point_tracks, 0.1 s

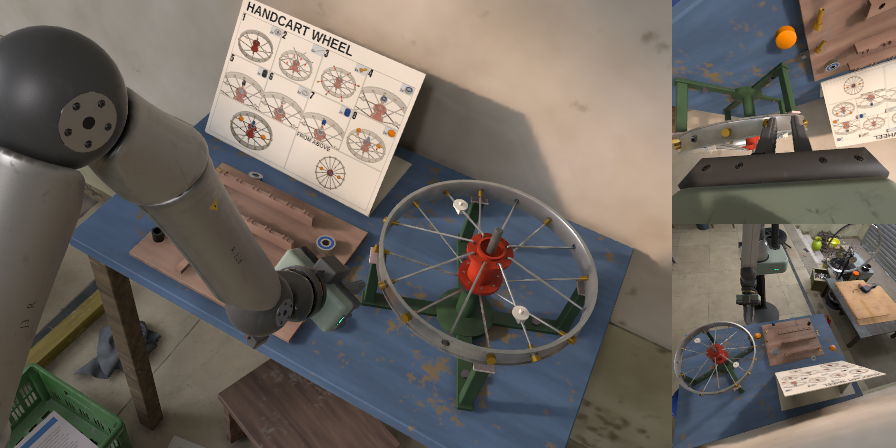R 19 81 959, 48 -4 88, -67 -66 34, 20. Camera 916, 9 -66 -75
0: (305.0, 289.9, 0.854)
1: (357.7, 288.9, 0.953)
2: (339.0, 269.7, 0.966)

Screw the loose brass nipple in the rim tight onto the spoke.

0: (294.4, 302.0, 0.864)
1: (357.9, 286.0, 0.950)
2: (336.6, 272.3, 0.968)
